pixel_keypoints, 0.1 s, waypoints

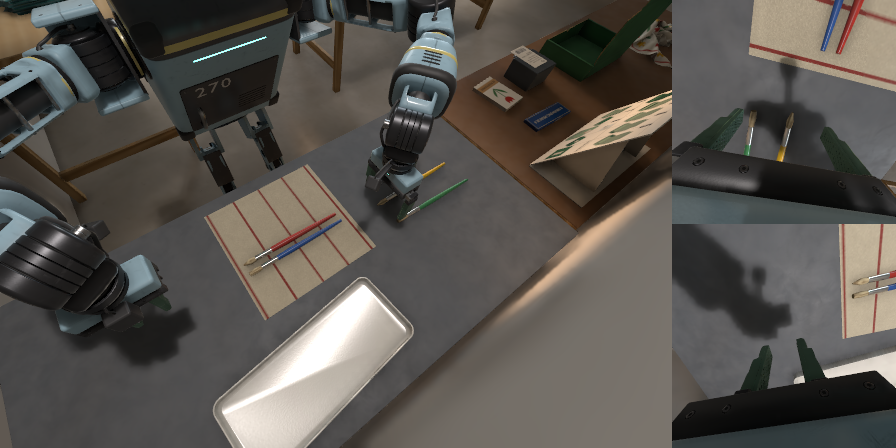R -301 141 493, -4 48 88, 81 -50 31, 35. L 118 -65 723, -5 49 87, -58 -72 37, 108. Base. Camera 660, 5 -48 -88

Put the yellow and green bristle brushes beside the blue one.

R269597502297644501331614501 L588392536557418530591471532 B500501500
